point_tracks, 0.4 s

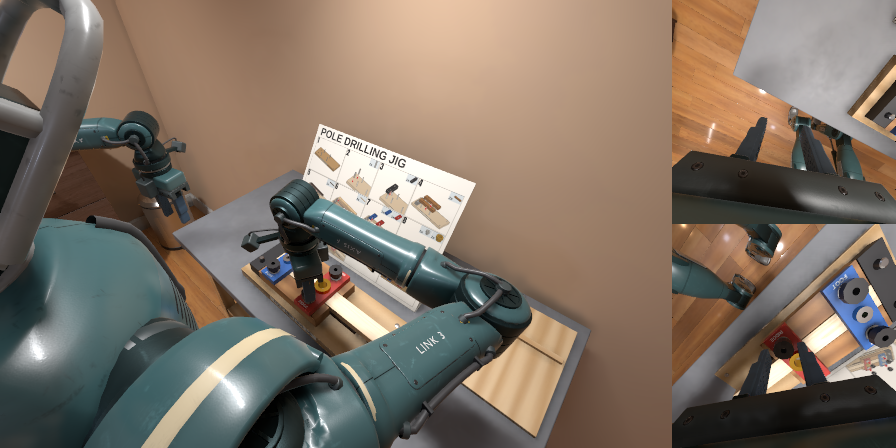R -57 124 636, 3 74 67, -29 -63 72, 37. L -379 -24 760, 2 75 66, 88 30 -37, 47. Base. Camera 618, -2 -75 -66
0: (299.9, 243.1, 0.556)
1: (309.4, 297.0, 0.616)
2: (302.8, 274.7, 0.657)
10: (155.6, 169.1, 0.682)
11: (185.0, 217.0, 0.748)
12: (165.4, 208.9, 0.773)
base: (0.000, 0.000, 0.000)

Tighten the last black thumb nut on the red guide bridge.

0: (307.6, 236.9, 0.479)
1: (320.3, 307.5, 0.527)
2: (307.6, 267.3, 0.592)
10: (155.5, 169.1, 0.682)
11: (184.9, 217.0, 0.748)
12: (165.3, 208.9, 0.773)
